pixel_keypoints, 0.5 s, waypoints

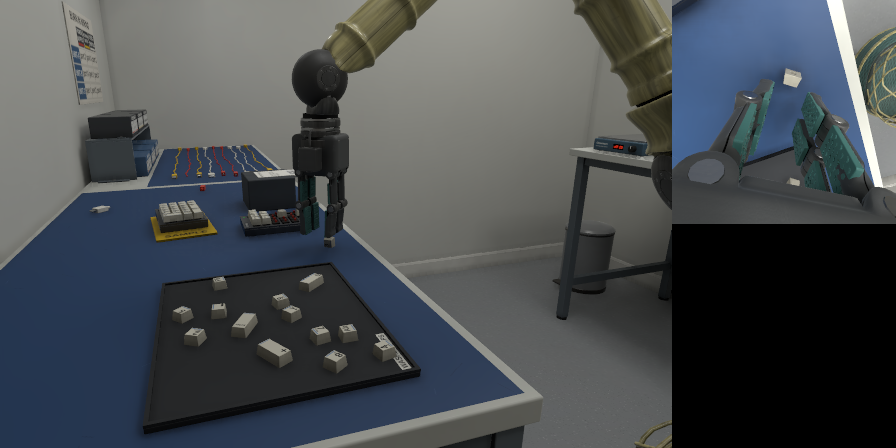R -24 -3 772, 0 96 28, 91 11 -40, 32. Camera 1129, -1 -96 -28

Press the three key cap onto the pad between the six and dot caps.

R486416518
